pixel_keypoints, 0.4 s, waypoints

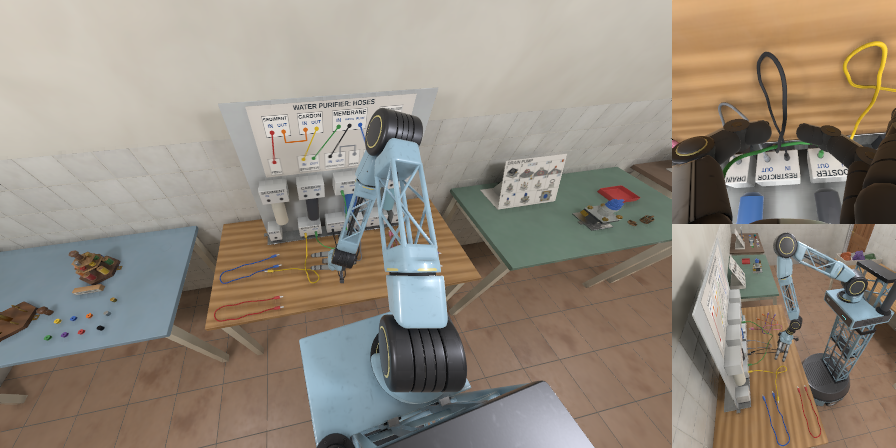R 11 191 1127, -7 25 97, -100 -2 -7, 28, tips 0 -27 158, 30 125 157, 0 25 160, -30 125 157. Base. Head -16 50. Camera 1892, 0 -64 -77

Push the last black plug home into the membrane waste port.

R502554532503557529496557529t500502500i500499500m500496500r500500501 B500500500
